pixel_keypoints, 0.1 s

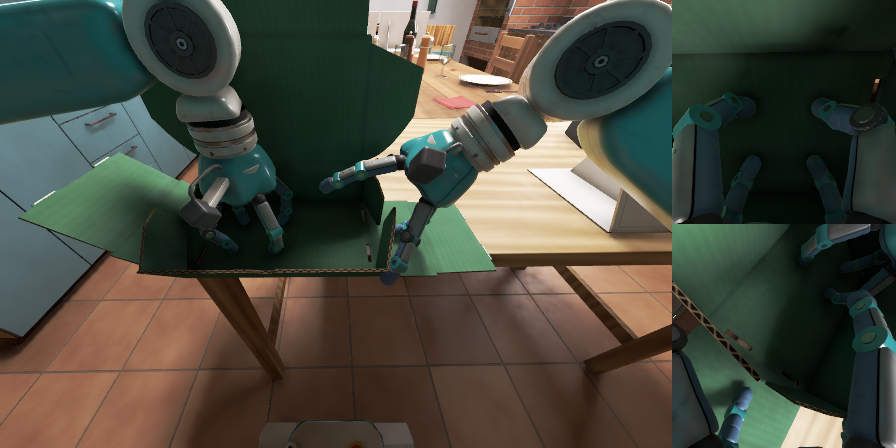R 46 -15 299, -65 47 60, 3 -77 63, 126, tips 0 -97 106, 72 0 124, 0 92 111, -53 0 123. L -113 10 323, 0 73 68, -71 48 -52, 66, tips 0 39 123, 40 0 123, 0 -40 123, -40 0 123. Base. Head 0 43. Camera 1012, 0 -73 -68

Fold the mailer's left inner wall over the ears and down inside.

R616396527536552523528431517t500498499i500500500m500498502r500500500 L397402521392541512447494518i505500502m500500500r497500500 B500500500 E500500
